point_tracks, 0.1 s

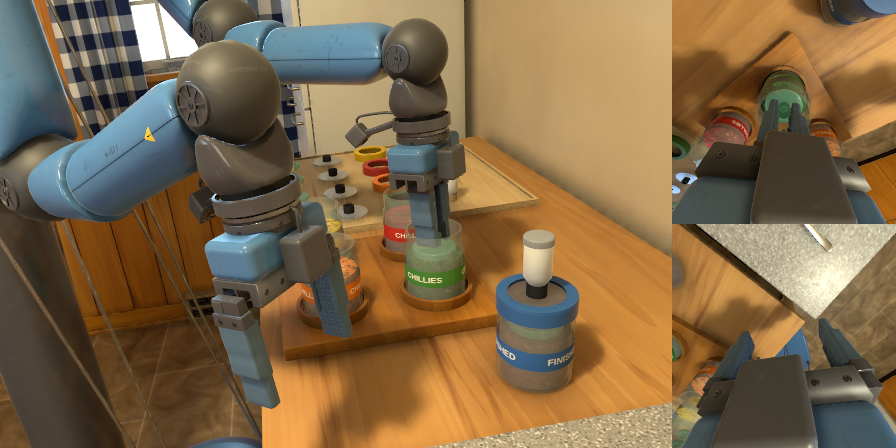R -30 111 475, 22 93 31, -57 38 -73, 94. L 124 11 710, 15 92 35, -62 36 -69, 18. Base. Camera 410, -10 -91 -39
0: (264.4, 223.1, 0.438)
1: (337.7, 319.0, 0.517)
2: (255.7, 392.6, 0.434)
10: (422.5, 140.5, 0.668)
11: (424.3, 237.6, 0.697)
12: (439.2, 226.5, 0.723)
base: (0.000, 0.000, 0.000)

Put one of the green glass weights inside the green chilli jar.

0: (264.1, 222.9, 0.438)
1: (337.4, 318.8, 0.517)
2: (255.4, 392.3, 0.434)
10: (422.2, 140.8, 0.668)
11: (420.9, 240.2, 0.692)
12: (441.6, 224.6, 0.729)
